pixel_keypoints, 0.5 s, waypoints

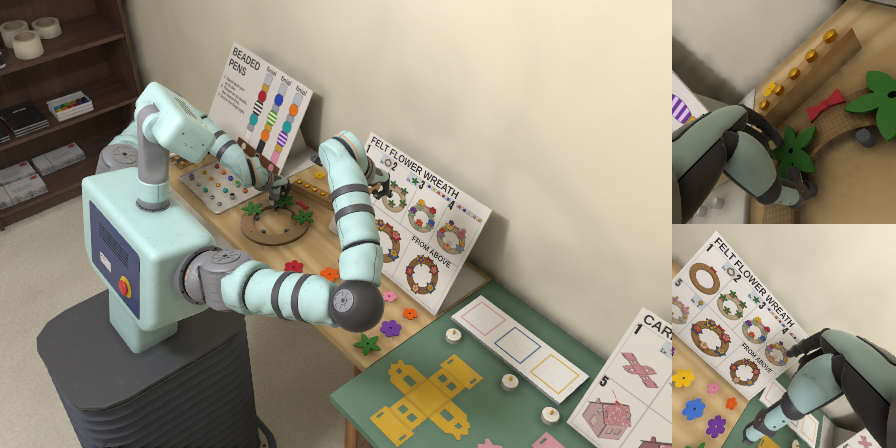R 78 -43 1392, 0 75 66, 77 -43 48, 61, tips 13 -11 103, 13 89 104, 5 37 63. L -160 -68 1947, 4 71 71, -54 61 -58, 18, tips 14 -17 90, 14 -58 92, 5 -36 59. Base. Camera 1253, 0 -75 -66

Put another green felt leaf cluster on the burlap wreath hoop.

R538399500523479501549457499t500500500i501500500m500500500 L441418501440471499450458502t500503500i500497500m500500500 B500500500
